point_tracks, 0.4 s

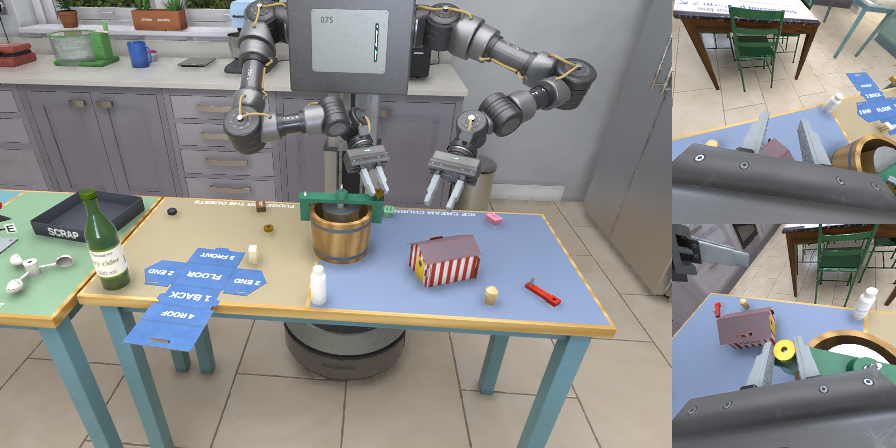R 110 -89 1137, 31 89 -34, -93 19 -33, 28. L 234 -49 991, -44 85 -29, -85 -28 45, 41. Base. Camera 702, 1 -85 -52
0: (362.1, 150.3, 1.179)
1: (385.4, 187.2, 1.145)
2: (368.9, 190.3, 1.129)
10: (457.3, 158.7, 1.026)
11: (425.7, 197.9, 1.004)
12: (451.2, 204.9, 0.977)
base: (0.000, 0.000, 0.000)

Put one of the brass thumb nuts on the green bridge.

0: (361.9, 150.3, 1.178)
1: (387.2, 186.8, 1.147)
2: (366.5, 190.6, 1.127)
10: (457.2, 158.6, 1.026)
11: (425.6, 197.8, 1.005)
12: (451.0, 204.7, 0.977)
